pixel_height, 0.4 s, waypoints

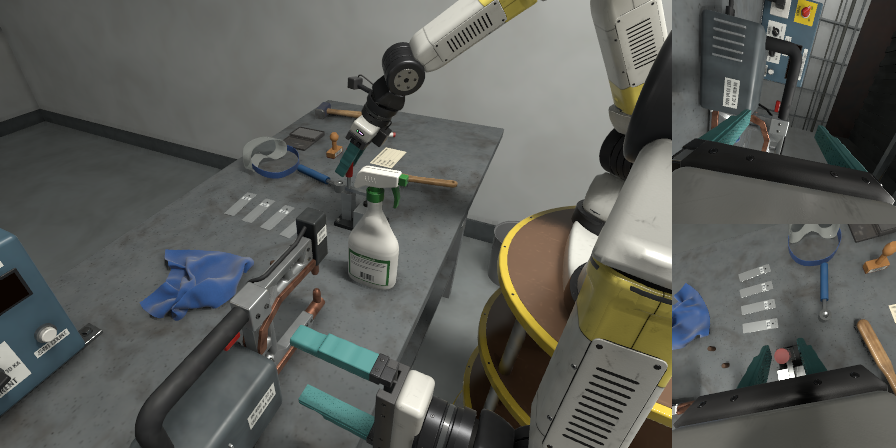R 15 449 833, -41 89 22, 47 0 88, 45. L -44 425 277, -88 0 47, 0 -100 0, 110. Camera 612, -1 60 80, 100 2 0

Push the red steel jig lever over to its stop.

R348161172500500500512 L307369187500500500500
